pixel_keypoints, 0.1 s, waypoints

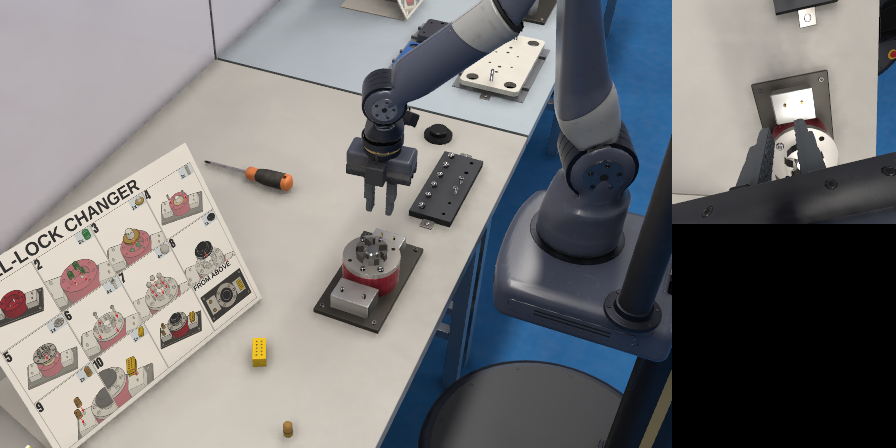R 77 -33 1474, 0 75 67, 95 21 -24, 24. Base. Camera 1069, 0 -75 -66

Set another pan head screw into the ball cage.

R561379519545458515570461520 B500500500
